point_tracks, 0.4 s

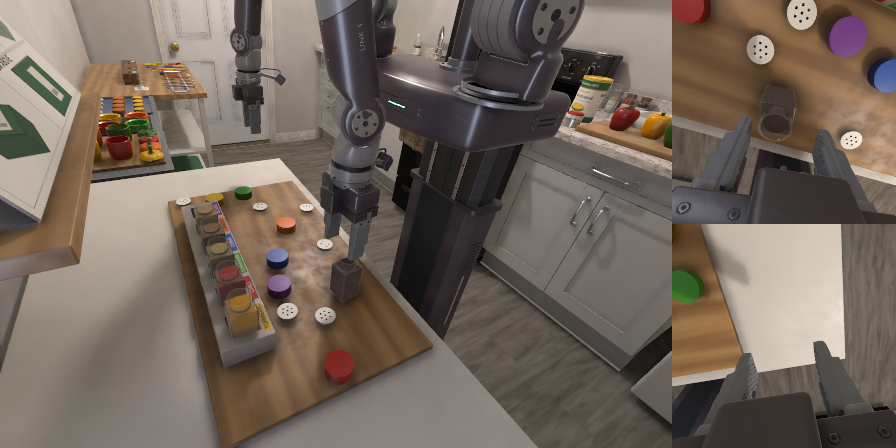R -249 -293 977, -8 82 57, -47 -53 70, 56. L 14 31 587, -8 82 57, -58 -50 64, 60. Base. Camera 495, 7 -82 -57
0: (248.4, 82.1, 0.909)
1: (255.2, 129.1, 0.950)
2: (247.7, 120.9, 1.004)
10: (349.5, 180.2, 0.519)
11: (329.7, 228.7, 0.613)
12: (356.7, 252.6, 0.561)
base: (0.000, 0.000, 0.000)

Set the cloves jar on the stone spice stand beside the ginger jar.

0: (248.2, 82.2, 0.909)
1: (255.0, 129.2, 0.951)
2: (247.5, 120.9, 1.004)
10: (355.3, 185.3, 0.521)
11: (334.8, 233.0, 0.615)
12: (362.7, 256.9, 0.564)
